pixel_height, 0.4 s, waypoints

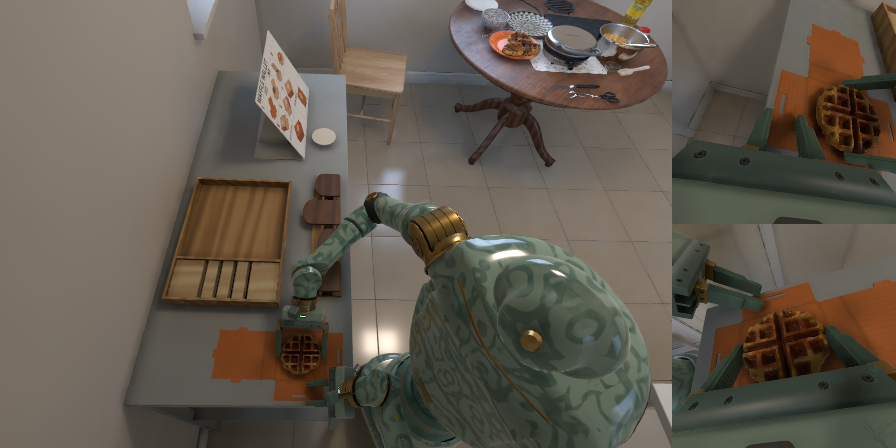R -53 1033 260, -4 59 -81, -100 0 5, 110. L -20 1031 156, -76 64 5, 1 -7 100, 33. Base. Camera 1049, 3 84 55, 100 -4 0

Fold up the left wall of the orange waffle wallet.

R300352012501500500500 L311395017501500500499 B500500500
